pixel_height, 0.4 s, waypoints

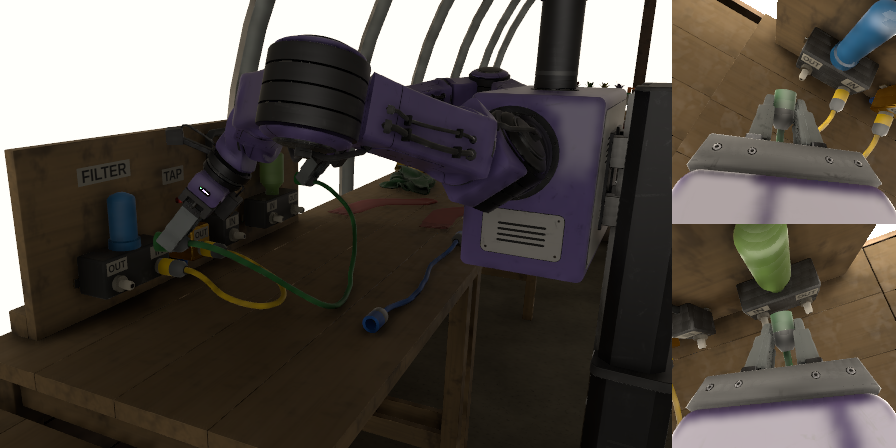R -63 263 1377, -53 76 37, 57 0 82, 29. L -244 263 875, -63 77 6, 10 1 99, 29. Base. Camera 432, 0 26 96, 100 -1 0

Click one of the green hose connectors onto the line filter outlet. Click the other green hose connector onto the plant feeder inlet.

R298214085499482500490 L151281085502539501490 B501500500
